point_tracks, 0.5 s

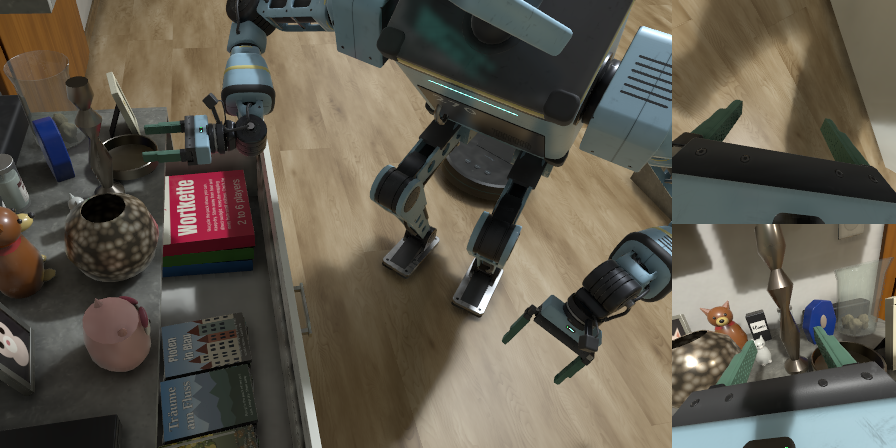R -386 -169 1123, -98 10 -18, -20 -72 66, 80. L 384 258 1049, -46 72 52, -78 -61 16, 110. Camera 1214, 8 -70 -71
0: (208.0, 137.8, 1.145)
1: (148.2, 157.3, 1.090)
2: (149.7, 127.2, 1.156)
10: (575.5, 317.1, 0.987)
11: (505.1, 334.7, 1.059)
12: (561.1, 378.0, 1.039)

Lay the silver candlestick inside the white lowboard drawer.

0: (200.6, 136.6, 1.144)
1: (140.0, 155.3, 1.089)
2: (142.7, 126.0, 1.157)
10: (575.4, 317.1, 0.987)
11: (505.0, 334.8, 1.059)
12: (561.1, 378.1, 1.039)
